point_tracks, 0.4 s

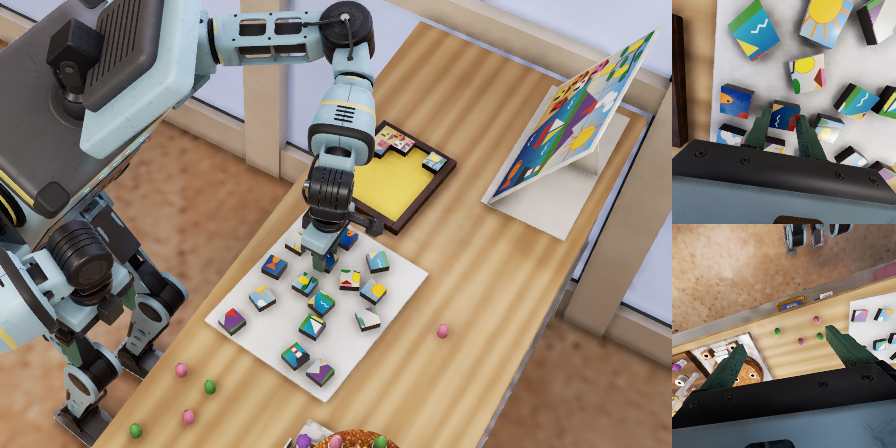R -356 161 1529, -5 58 81, 57 -66 50, 110. L -20 60 1858, -5 57 82, -50 70 -52, 35. Base. Camera 1579, 5 -58 -81
0: (89.1, 287.2, 1.431)
1: (71.3, 359.6, 1.496)
2: (129.5, 299.0, 1.561)
10: (327.6, 218.2, 1.759)
11: (316.8, 266.4, 1.843)
12: (331.9, 245.0, 1.872)
base: (0.000, 0.000, 0.000)

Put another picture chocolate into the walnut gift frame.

0: (89.2, 287.2, 1.431)
1: (71.3, 359.6, 1.496)
2: (129.6, 299.0, 1.561)
10: (328.4, 213.1, 1.751)
11: (318.2, 260.9, 1.836)
12: (332.1, 241.2, 1.862)
